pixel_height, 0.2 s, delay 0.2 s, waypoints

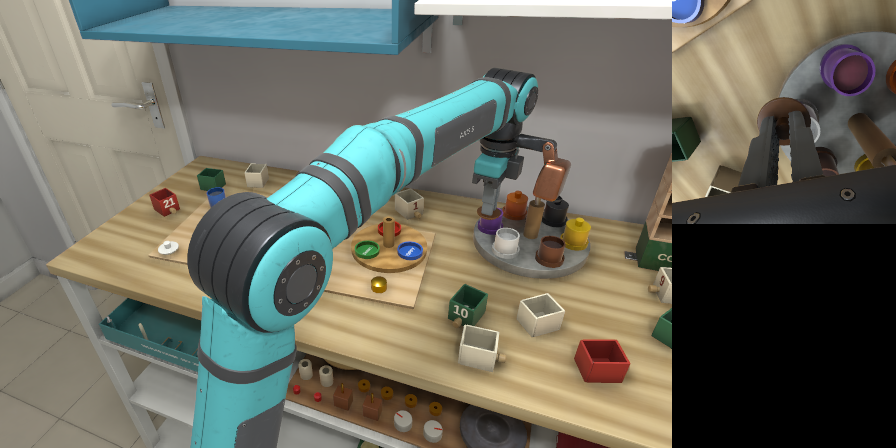R 274 513 785, 0 100 0, 57 0 82, 11. Camera 641, -3 57 82, 100 6 0

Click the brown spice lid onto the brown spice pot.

R546218117500501499489
